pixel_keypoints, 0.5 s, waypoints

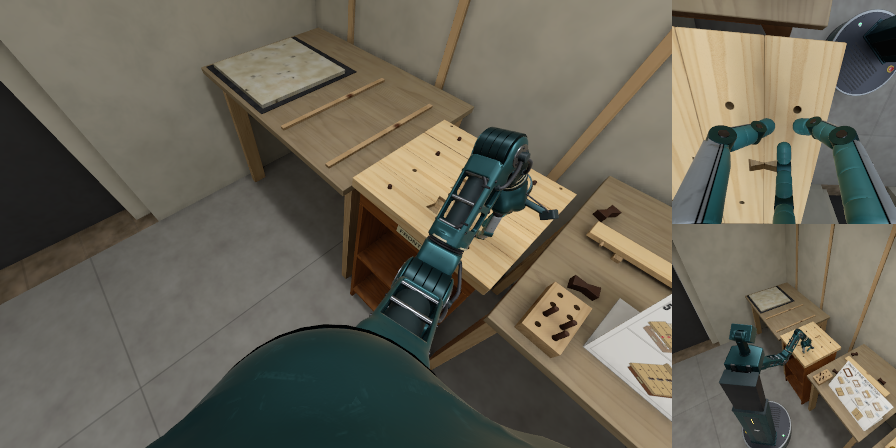R 334 2 663, -1 59 80, -97 20 -16, 26, tips 0 -21 153, 18 11 153, -18 10 152. Base. Camera 698, 0 -58 -82

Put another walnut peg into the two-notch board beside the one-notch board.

R766540355733585371711584385t500500500i500500500m499501500 B500500500
